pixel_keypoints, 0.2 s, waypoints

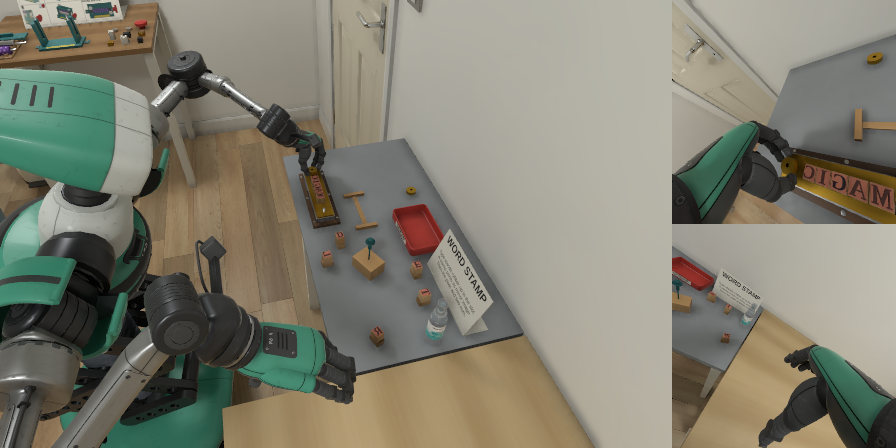R -47 201 556, 1 69 72, 99 -8 6, 96, tips 15 -12 123, 21 106 124, 4 106 125, -13 107 122, -28 104 102. L -66 -152 1147, 2 70 71, -56 60 -57, 24, tips 14 -28 124, 24 -66 125, 6 -66 125, -10 -41 60, -21 -40 54. Camera 765, -1 -69 -72

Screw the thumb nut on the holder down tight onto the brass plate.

R456655500 L472359500472420505478412496t502484495i498507498m499507498r500501504l500501503
